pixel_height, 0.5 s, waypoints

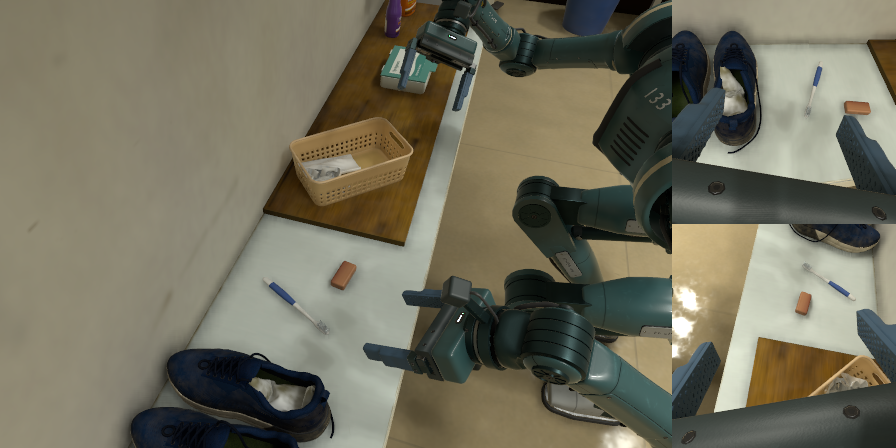R 185 542 845, -28 62 -73, -92 -38 3, 110. L 78 570 352, -71 55 45, 56 4 83, 90. Camera 842, 0 73 68, 100 0 0

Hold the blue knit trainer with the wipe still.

L326386134509474507500
